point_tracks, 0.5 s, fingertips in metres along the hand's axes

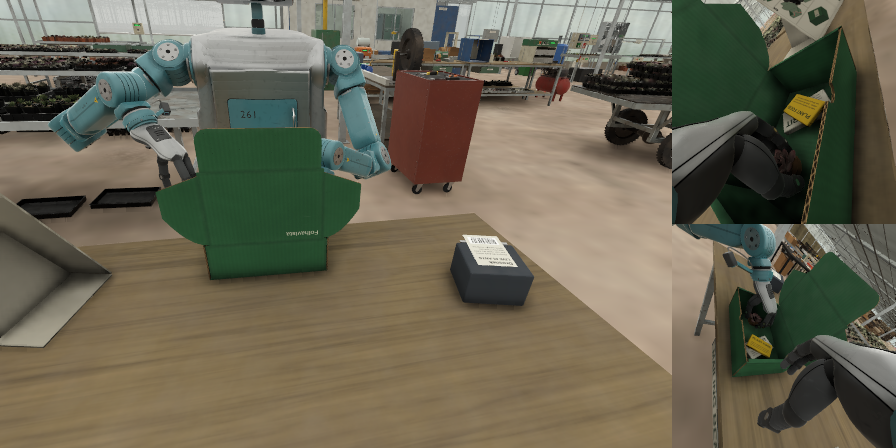R -347 -80 762, -3 87 49, 82 30 -48, 68, tips 15 5 124, 21 88 125, 4 89 126. L -99 46 812, -4 88 48, 53 -39 76, 32, tips 15 -19 124, 21 -64 125, 5 -66 125. Base. Camera 1287, 3 -87 -49
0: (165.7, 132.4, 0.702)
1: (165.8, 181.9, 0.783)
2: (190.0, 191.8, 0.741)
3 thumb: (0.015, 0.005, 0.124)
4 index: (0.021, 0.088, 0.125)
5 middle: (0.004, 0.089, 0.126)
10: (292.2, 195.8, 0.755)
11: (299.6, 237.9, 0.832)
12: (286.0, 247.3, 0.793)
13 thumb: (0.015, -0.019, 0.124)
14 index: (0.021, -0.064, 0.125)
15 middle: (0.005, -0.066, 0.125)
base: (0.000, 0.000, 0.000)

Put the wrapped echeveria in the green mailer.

0: (165.7, 132.4, 0.703)
1: (165.7, 181.9, 0.783)
2: (190.0, 191.9, 0.741)
4 index: (0.021, 0.089, 0.125)
10: (292.5, 197.5, 0.757)
11: (300.2, 239.1, 0.835)
12: (285.9, 249.0, 0.794)
13 thumb: (0.015, -0.016, 0.125)
14 index: (0.021, -0.065, 0.125)
15 middle: (0.005, -0.068, 0.125)
